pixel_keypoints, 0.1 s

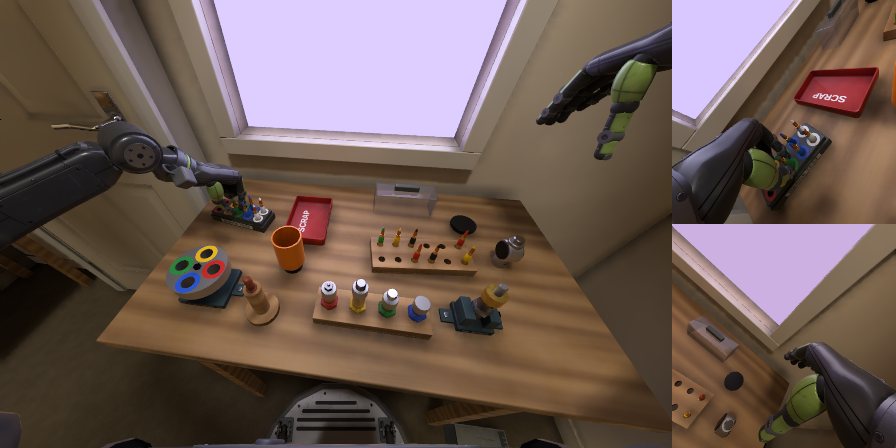R 359 -140 340, 0 70 71, 0 -71 70, 96, tips 15 -12 123, 21 106 124, 4 106 125, -13 107 122, -28 104 102. L -242 -40 542, 2 69 72, -61 58 -54, 1, tips 15 -35 125, 16 -58 126, 7 -44 69, -10 -41 61, -22 -40 55. Camera 410, 0 -70 -72

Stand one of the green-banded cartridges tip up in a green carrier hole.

R813206500765389500709340500 L380410501397477505402473497t501494499i501506497m500500500r500500500l500500500
